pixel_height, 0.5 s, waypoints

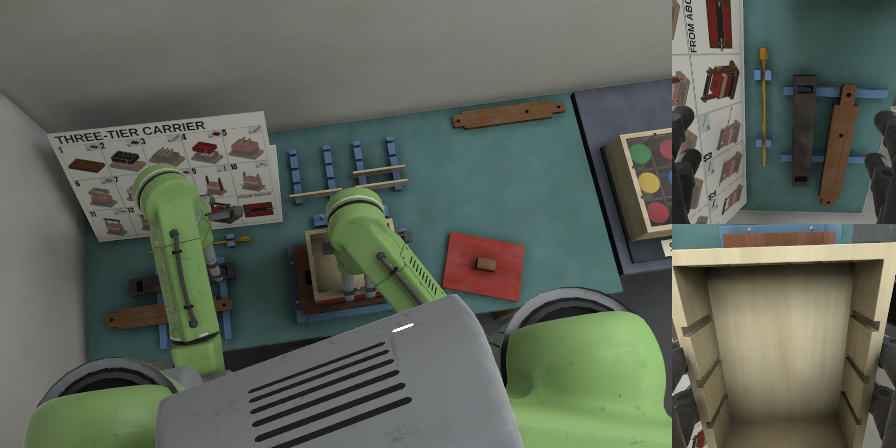R 24 1046 220, 1 100 0, 15 0 -99, 116, tips 18 -68 147, 18 64 147, -18 64 147, -18 -66 147. L -248 1062 263, 0 100 0, 15 0 -99, 126, tips 18 74 147, 18 -74 147, -18 -74 147, -18 74 147. Base. Camera 1235, -1 96 26, 100 1 0

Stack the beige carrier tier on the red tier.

R352259181500501500485t500519504i500458500m500457500r500543502 L203238173i500500500m500500500 B500500500
